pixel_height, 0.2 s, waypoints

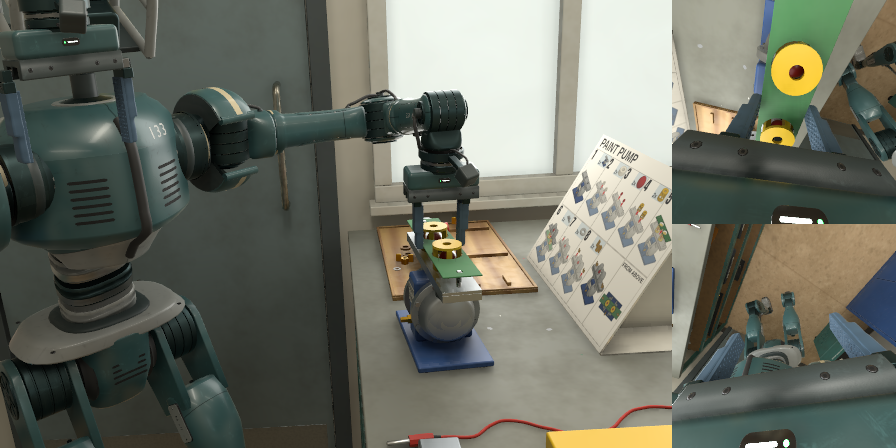R -293 132 748, 0 100 0, -71 0 -70, 110. L 146 377 1042, -2 100 7, -100 -1 -9, 57. Base. Camera 558, -2 31 95, 100 6 0

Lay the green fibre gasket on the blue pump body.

R078140425 L439242174500499500494 B500500500
